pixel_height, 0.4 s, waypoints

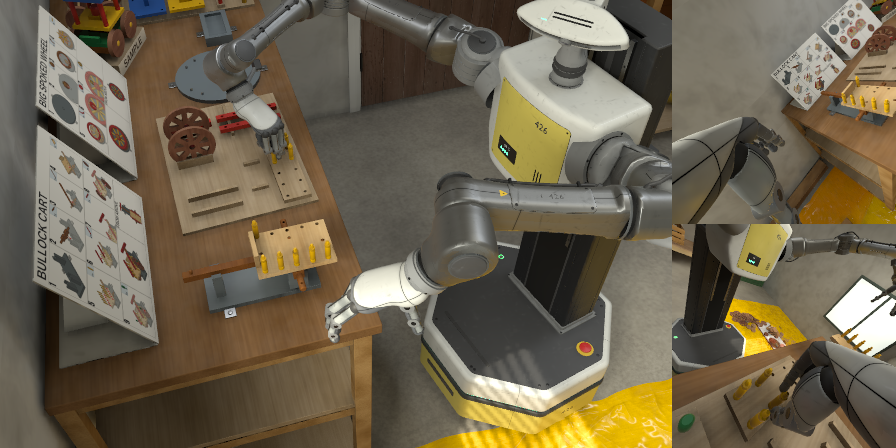R -189 1116 1248, 4 100 -4, 70 -5 -71, 12, tips 15 31 134, 16 70 136, 7 47 80, -11 43 71. L 33 880 592, 0 100 0, 100 0 -5, 104, tips 9 10 133, 25 -112 135, 7 -113 135, -11 -113 131. Base. Camera 1174, -3 74 67, 100 3 0

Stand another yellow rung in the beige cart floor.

R272150058500500500499t500499500i500500500m500500500r500500500 L376322293 B500500500
